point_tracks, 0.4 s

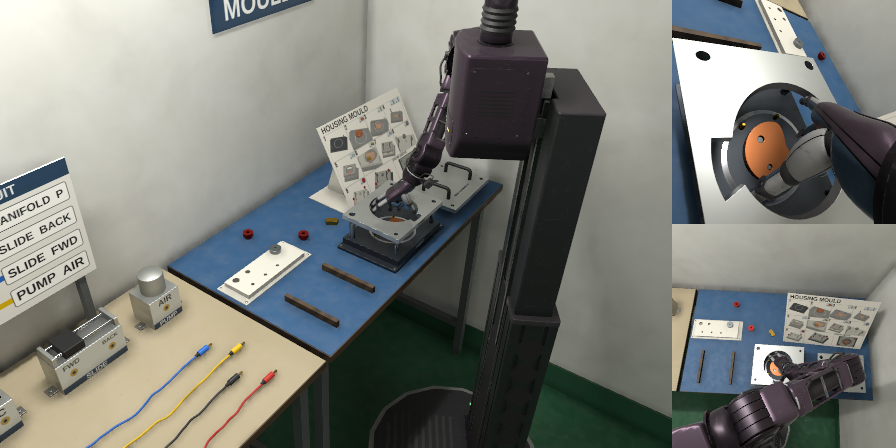R 184 -23 1773, 15 84 52, -99 12 9, 73, tips 20 -10 104, 22 122 79, 5 28 69, -13 121 81, -15 27 61. Base. Camera 1070, 0 -82 -57
0: (393.9, 178.9, 1.710)
1: (414.0, 213.0, 1.769)
2: (382.3, 217.0, 1.777)
3: (0.020, -0.010, 0.104)
4: (0.022, 0.122, 0.079)
5: (0.005, 0.028, 0.069)
6: (-0.013, 0.121, 0.081)
7: (-0.015, 0.027, 0.061)
base: (0.000, 0.000, 0.000)

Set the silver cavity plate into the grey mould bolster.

0: (393.0, 181.3, 1.720)
1: (415.1, 215.1, 1.775)
2: (381.0, 220.2, 1.783)
3: (0.021, -0.028, 0.095)
4: (0.023, 0.129, 0.069)
6: (-0.017, 0.127, 0.073)
7: (-0.015, 0.028, 0.061)
